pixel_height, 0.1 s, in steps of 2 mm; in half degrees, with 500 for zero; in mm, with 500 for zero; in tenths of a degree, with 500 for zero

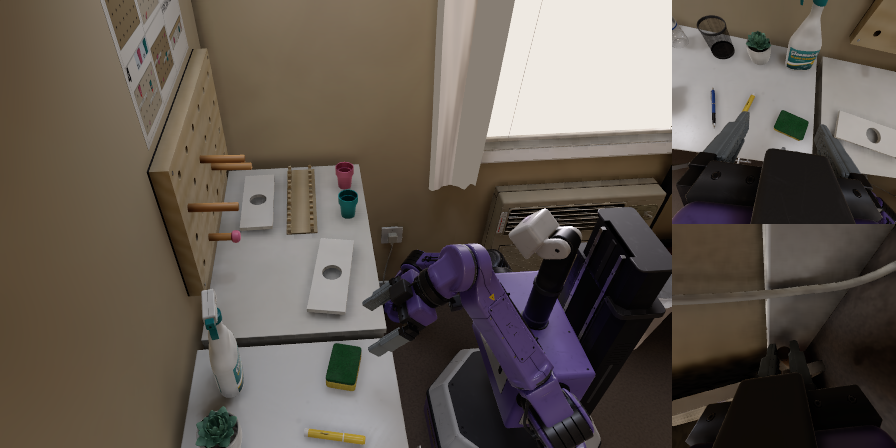R 94 1654 1404, -61 28 74, 27 95 -15, 18. L 59 771 570, -71 71 -4, -6 0 100, 94. Base. Camera 1723, -1 67 74, 100 2 0

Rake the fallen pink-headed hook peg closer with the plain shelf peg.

R364292031505499505482 L374325476 B500500500
